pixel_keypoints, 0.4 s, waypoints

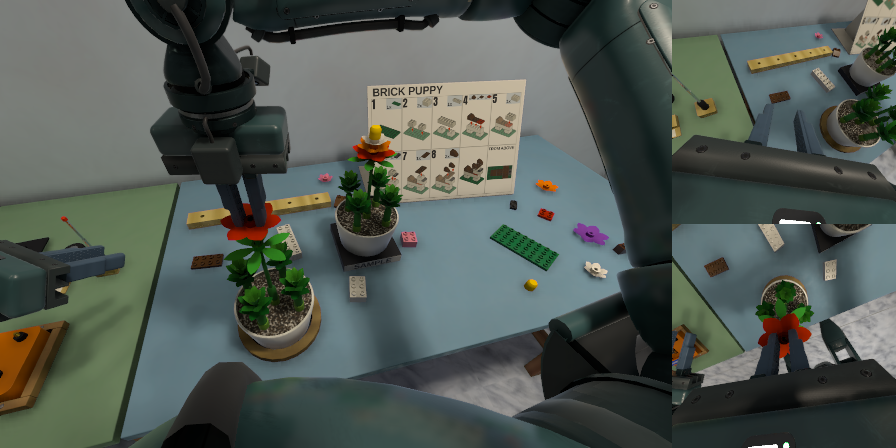R -103 -11 337, 0 71 71, 100 -2 2, 14. L -329 48 400, 28 -9 95, 94 24 -25, 30. Base. Head -19 45. Camera 498, 0 -71 -71

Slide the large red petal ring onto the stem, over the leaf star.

R393381576410509558426508557 L146585500 B500500500
